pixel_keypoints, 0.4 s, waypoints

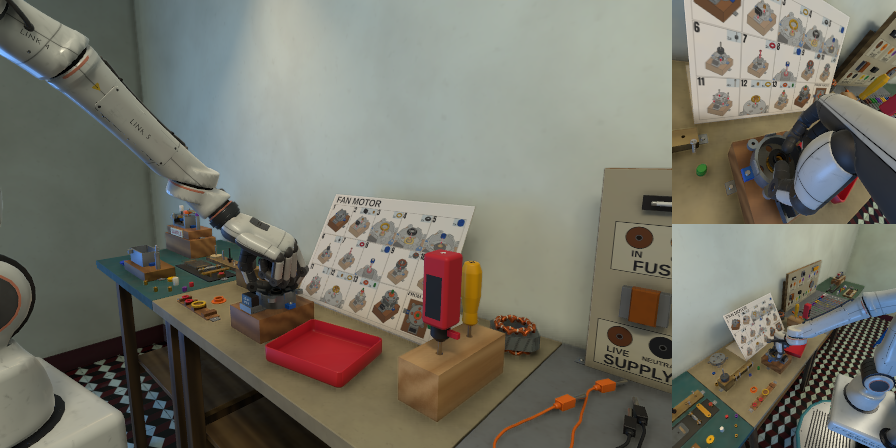R -129 150 864, 5 95 31, 100 -4 -4, 6, tips 25 47 155, 25 86 157, 9 63 91, -14 60 82, -31 59 74. Base. Camera 366, -1 -99 -17

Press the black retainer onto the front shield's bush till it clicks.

R434524500433601500448601500t500499500i500501500m500500500r500500500l501500501 B500500500
